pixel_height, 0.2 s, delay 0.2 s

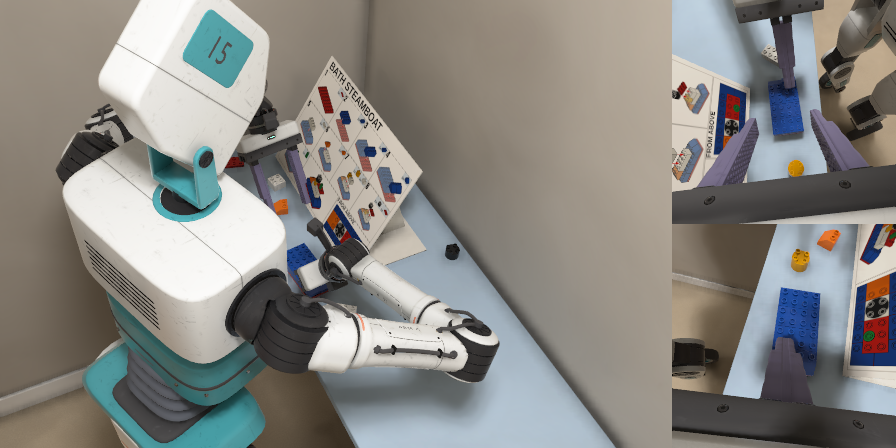R -25 1384 1103, -30 82 49, 85 0 52, 0. L -71 1277 1210, 29 83 -48, -86 0 -52, 69. Base. Camera 1433, 2 74 67, 100 -2 0

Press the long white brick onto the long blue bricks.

R309286022494501498500 L288203155500500500500 B500500500
